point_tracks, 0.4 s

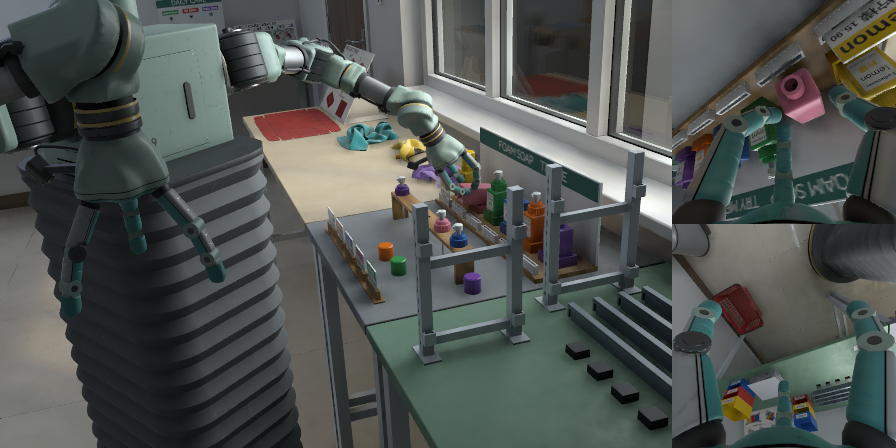R -204 49 700, 9 92 37, 65 -34 68, 142, tips 0 -82 147, 71 41 147, -71 41 147. L 322 -91 1613, 59 72 36, -14 -35 93, 42, tips 0 63 146, 10 -6 146, -10 -6 146. Base. Camera 620, -9 -92 -37
0: (117.6, 160.4, 0.656)
1: (71.2, 301.5, 0.645)
2: (202.1, 241.8, 0.756)
3: (0.000, -0.082, 0.147)
4: (0.071, 0.041, 0.147)
5: (-0.071, 0.041, 0.147)
10: (441.1, 148.1, 1.569)
11: (463.4, 182.0, 1.642)
12: (471.7, 189.5, 1.584)
13: (0.000, 0.063, 0.146)
14: (0.010, -0.006, 0.146)
15: (-0.010, -0.006, 0.146)
base: (0.000, 0.000, 0.000)

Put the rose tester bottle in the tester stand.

0: (117.4, 160.6, 0.656)
1: (71.1, 301.7, 0.645)
2: (202.0, 241.9, 0.756)
10: (446.8, 156.2, 1.579)
11: (468.7, 189.4, 1.651)
12: (477.2, 197.2, 1.593)
13: (0.000, 0.064, 0.147)
15: (-0.011, -0.006, 0.146)
